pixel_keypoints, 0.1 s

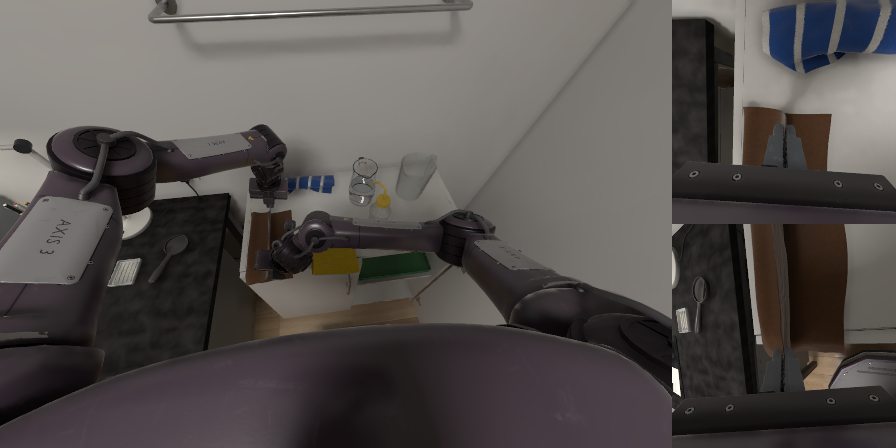R -194 123 649, -50 28 82, 86 17 47, 2. L -227 -69 772, -23 39 89, 97 1 24, 2. Base. Camera 1039, 0 -54 -84

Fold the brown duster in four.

R451555521433563515443564521 L438443519440472513436471516 B500500500
